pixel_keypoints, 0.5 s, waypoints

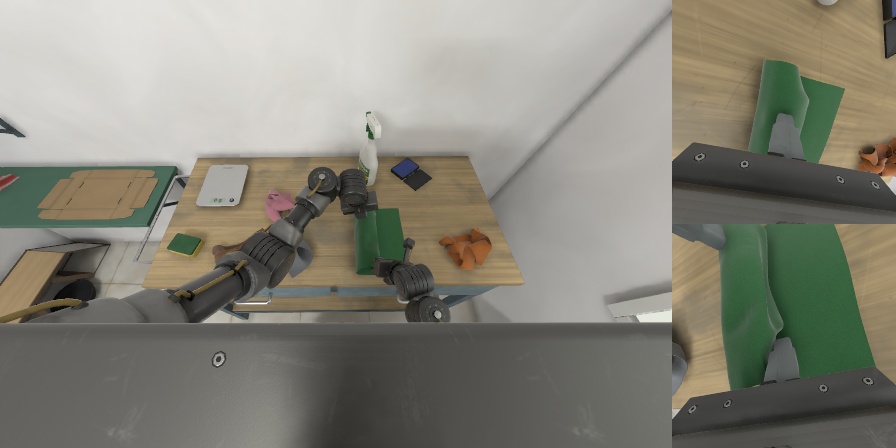R 146 122 746, -20 -8 98, 97 12 21, 0. L 97 -35 783, 26 31 92, 96 -15 -22, 0. Base. Head 0 59. Camera 1575, 0 -52 -86

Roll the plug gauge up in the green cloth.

R565567494 L526463501 B500500500
